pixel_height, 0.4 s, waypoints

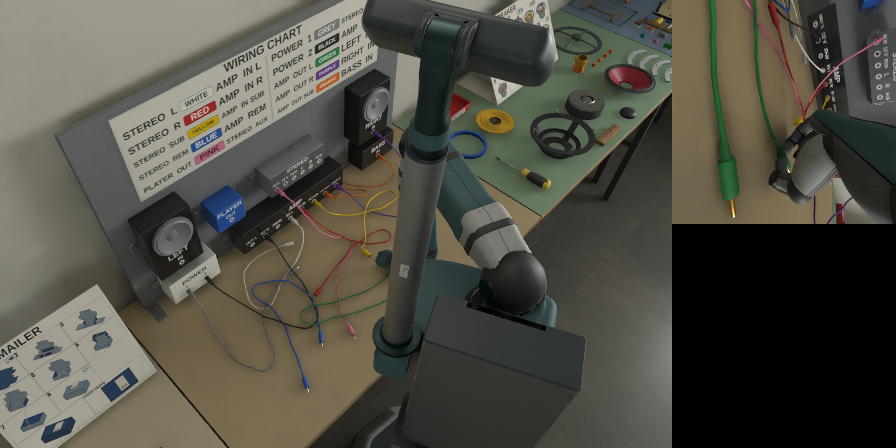R 164 1326 940, 27 87 41, -84 0 55, 1, tips 18 34 106, 18 57 107, 6 44 69. Base. Camera 1326, 0 77 64, 100 0 0

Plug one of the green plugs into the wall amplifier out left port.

R393266000515486492499t499500500i500500501m500500501 B500500501
